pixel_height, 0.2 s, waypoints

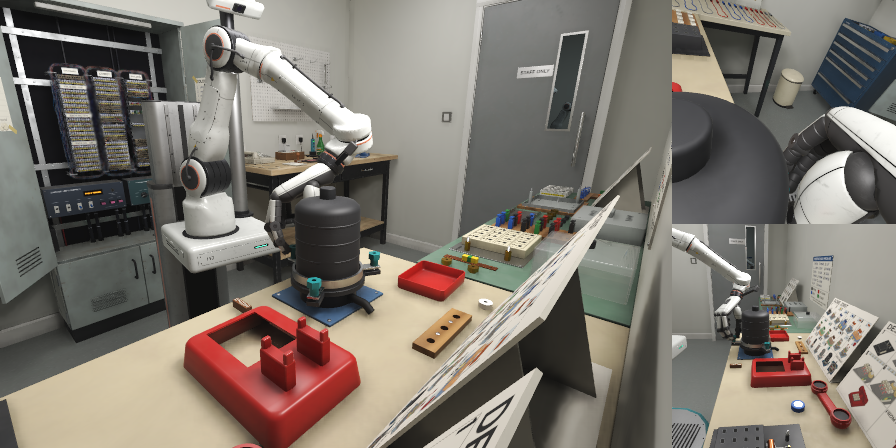R -91 272 742, 1 97 -26, -100 -1 -5, 18, tips 21 47 177, 34 87 178, 9 87 178, -14 57 92, -31 55 84. Base. Camera 361, 0 29 96, 100 -1 0

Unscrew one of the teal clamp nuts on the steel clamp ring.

R294244089500456500483t501514495i499491497m499494497r500500496l501501496 B500500500
